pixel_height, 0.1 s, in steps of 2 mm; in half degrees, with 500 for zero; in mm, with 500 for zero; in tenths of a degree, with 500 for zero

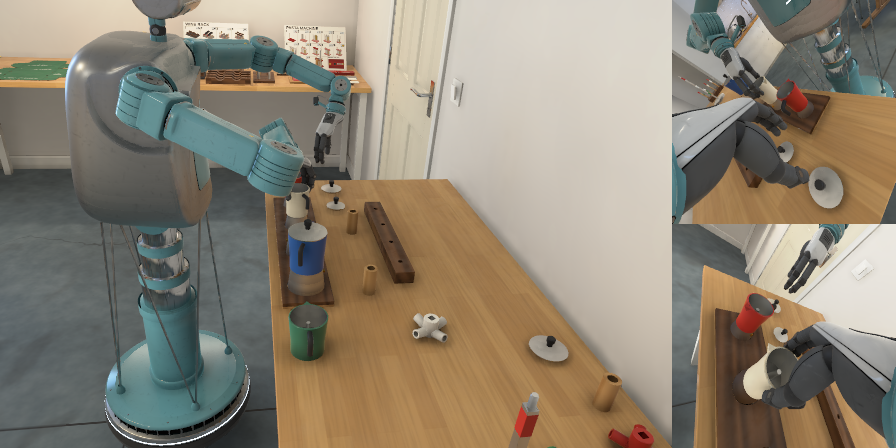R -79 608 1304, 0 100 0, 58 0 82, 59, tips 14 9 124, 21 83 125, 4 83 125. L -10 594 1566, 0 100 0, 30 0 95, 70, tips 16 -4 124, 21 -90 125, 4 -89 125. Base. Camera 1532, 2 48 88, 100 -5 0

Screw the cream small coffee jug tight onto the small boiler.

R296192460500555500486t503528496i499481498m500490498 L323154469500500500501t500500500i500499500m500499500 B500500500
